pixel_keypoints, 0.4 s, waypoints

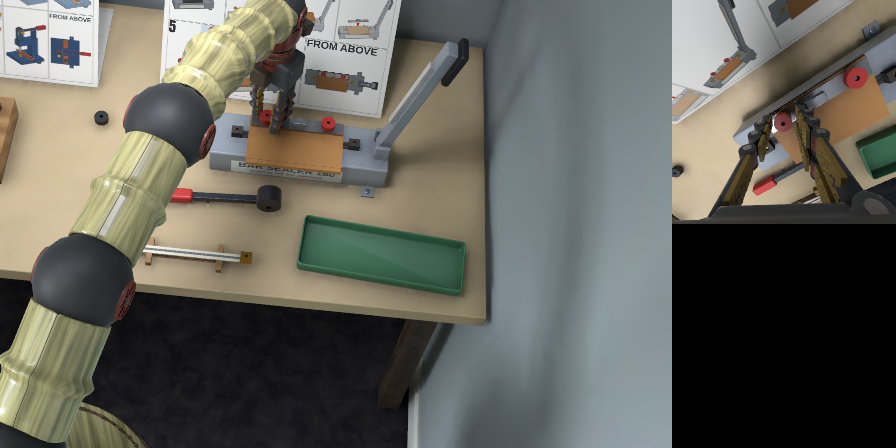R -120 -197 1913, -12 49 86, 82 54 -20, 33. Camera 1665, 11 -49 -86

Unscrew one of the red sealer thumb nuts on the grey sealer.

R436271501426315504436351497
